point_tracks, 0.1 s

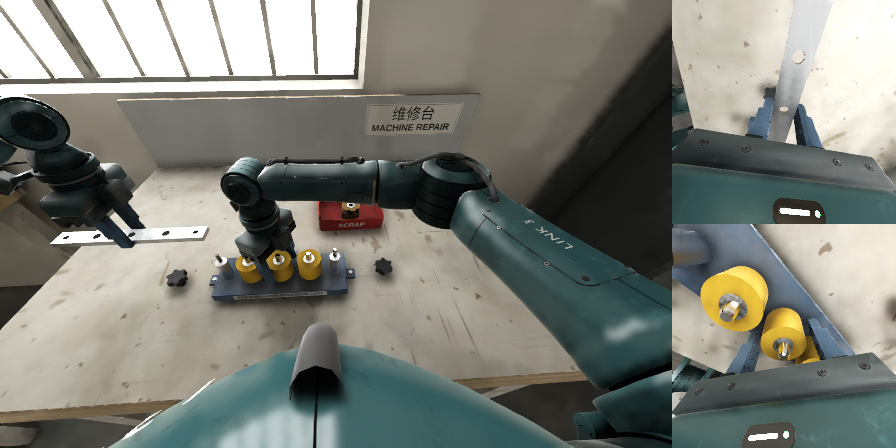R -122 90 492, 10 75 65, 46 -61 65, 66. L -392 20 429, 0 72 70, -6 -70 72, 30. Base. Head -3 45. Camera 461, 0 -71 -70
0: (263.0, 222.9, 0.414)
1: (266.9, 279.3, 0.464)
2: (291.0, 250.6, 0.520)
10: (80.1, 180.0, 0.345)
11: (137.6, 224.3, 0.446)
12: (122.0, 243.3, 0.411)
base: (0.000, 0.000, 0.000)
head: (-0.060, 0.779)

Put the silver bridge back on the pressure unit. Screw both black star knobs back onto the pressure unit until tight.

0: (262.4, 220.6, 0.410)
1: (266.3, 277.7, 0.460)
2: (290.7, 249.0, 0.516)
10: (79.8, 179.7, 0.344)
11: (133.0, 229.4, 0.435)
12: (126.7, 237.0, 0.421)
